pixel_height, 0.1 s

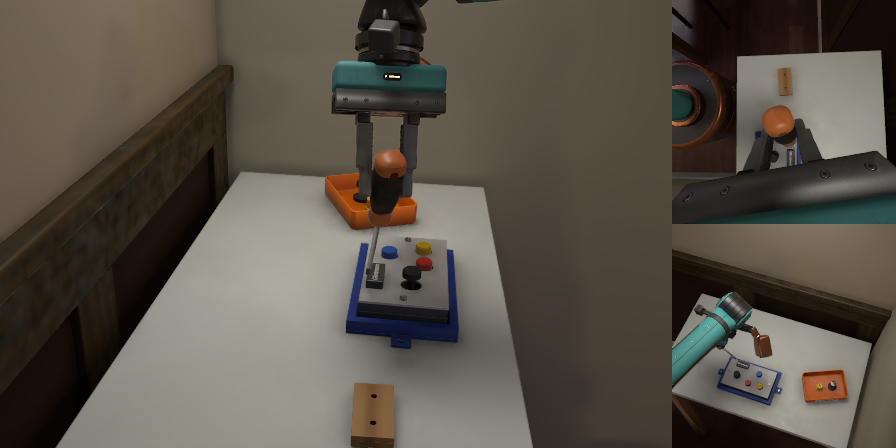R 58 273 690, 0 92 -40, -100 -4 -8, 30. Camera 470, 1 42 91, 100 -3 0

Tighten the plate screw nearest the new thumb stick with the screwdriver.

R398164213478502497470
